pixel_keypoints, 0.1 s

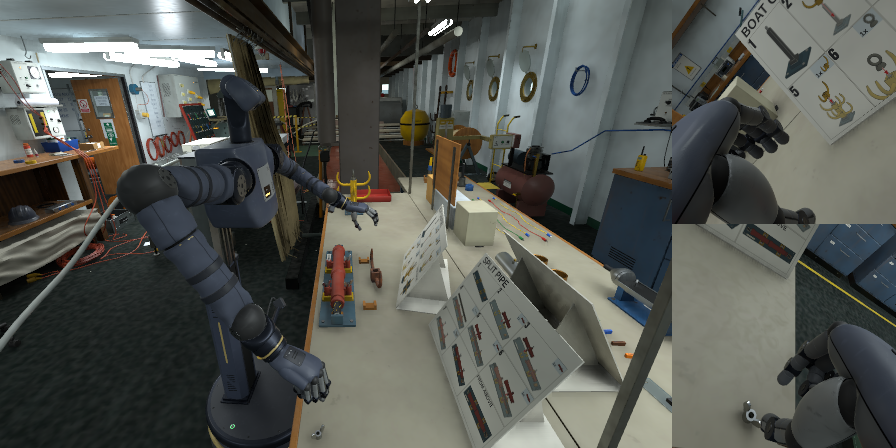R -52 372 698, 12 93 36, 95 -1 -30, 17, tips 15 24 124, 15 69 125, 6 44 74, -10 40 66, -21 39 60. L 145 7 1477, 44 82 38, -88 29 38, 63, tips 15 -8 124, 20 -86 125, 4 -86 125, -12 -87 121, -27 -88 110. Base. Camera 708, -3 -93 -37

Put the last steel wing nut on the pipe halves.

R469716488466775493483784485t500500500i500500500m500500500r500500500l500500500 L520468500521506502539496498t499501500i500500500m500500500r500500500l500497499 B500500500
